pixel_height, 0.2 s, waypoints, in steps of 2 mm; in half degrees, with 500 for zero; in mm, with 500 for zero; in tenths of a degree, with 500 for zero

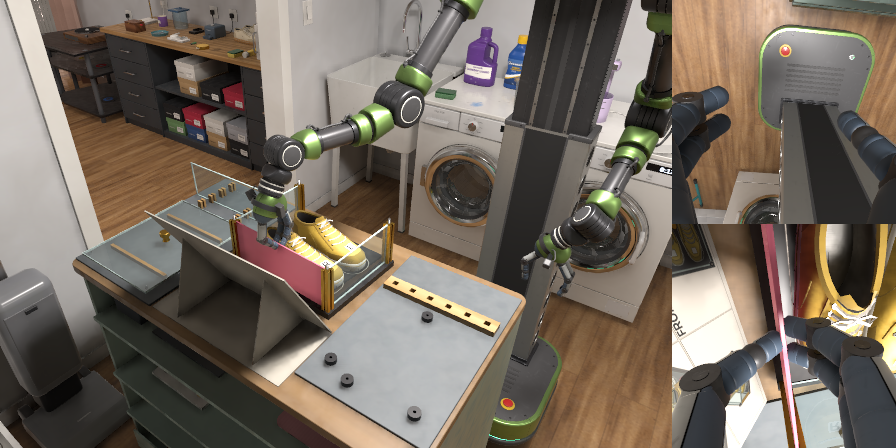R -146 745 1042, 8 99 10, 65 -13 75, 0, tips 0 -8 144, 12 6 146, -12 7 146. L 577 921 1099, 1 100 0, -81 0 59, 83, tips 0 51 145, 12 -49 147, -12 -50 146. Base. Camera 1748, 0 55 83, 100 0 0

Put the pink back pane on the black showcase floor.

R276241502500500500503t500497500i500503500m500503500 L543281414500500500501t500500500i500500500m500500500 B500500500
